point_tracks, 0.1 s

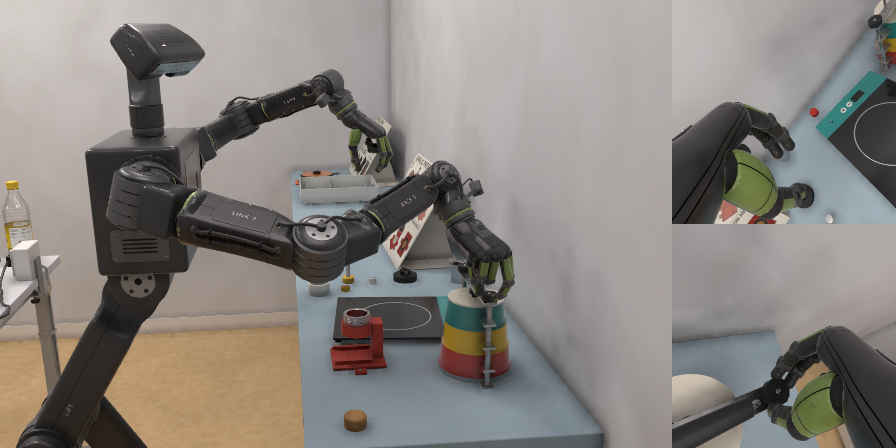R 282 124 1330, 3 97 26, 73 16 -66, 20, tips 12 28 124, 24 64 125, 6 64 125, -10 43 56, -22 42 51. L 81 -141 1767, 3 96 27, -96 -5 28, 35, tips 15 -22 125, 24 -71 125, 6 -71 125, -10 -41 66, -21 -39 59. Base. Camera 664, -3 -97 -26
0: (490.1, 227.7, 1.299)
1: (478.8, 288.1, 1.344)
2: (498.0, 292.9, 1.317)
3: (0.012, 0.028, 0.124)
4: (0.024, 0.064, 0.125)
5: (0.006, 0.064, 0.125)
6: (-0.010, 0.043, 0.056)
7: (-0.022, 0.042, 0.051)
10: (367.2, 116.1, 1.735)
11: (357.2, 165.0, 1.775)
12: (378.9, 165.6, 1.760)
13: (0.015, -0.022, 0.125)
14: (0.024, -0.071, 0.125)
15: (0.006, -0.071, 0.125)
16: (-0.010, -0.041, 0.066)
17: (-0.021, -0.039, 0.059)
base: (0.000, 0.000, 0.000)

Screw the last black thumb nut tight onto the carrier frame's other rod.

0: (490.3, 227.4, 1.301)
1: (482.4, 288.6, 1.341)
2: (494.5, 291.7, 1.324)
3: (0.024, 0.049, 0.117)
4: (0.021, 0.052, 0.122)
5: (0.006, 0.055, 0.122)
7: (-0.021, 0.041, 0.051)
10: (367.5, 116.3, 1.735)
11: (357.5, 165.1, 1.775)
12: (379.2, 165.7, 1.760)
13: (0.015, -0.021, 0.125)
14: (0.024, -0.070, 0.125)
16: (-0.010, -0.040, 0.066)
17: (-0.021, -0.039, 0.060)
